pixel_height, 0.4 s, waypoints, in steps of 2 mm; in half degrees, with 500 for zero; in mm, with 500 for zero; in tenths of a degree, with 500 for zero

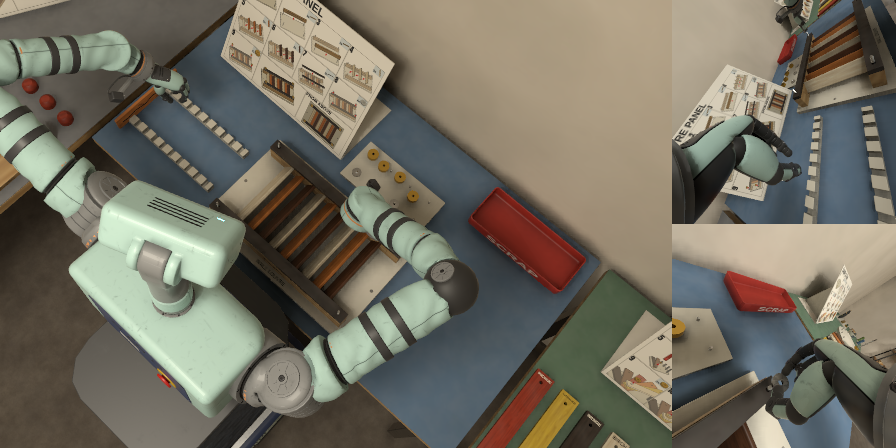R 212 1386 419, 0 100 0, 94 0 -33, 9, tips 15 24 91, 16 53 91, 5 38 54. L -291 1324 734, 0 100 0, -100 0 -5, 5, tips 13 -26 105, 13 -52 106, 6 -36 62. Base. Camera 2305, 5 95 32, 100 -5 0

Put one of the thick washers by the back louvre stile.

R398245458500500500491t501508497i500493497m500500501 L175098491500500500501t500499500i500500500m500500500
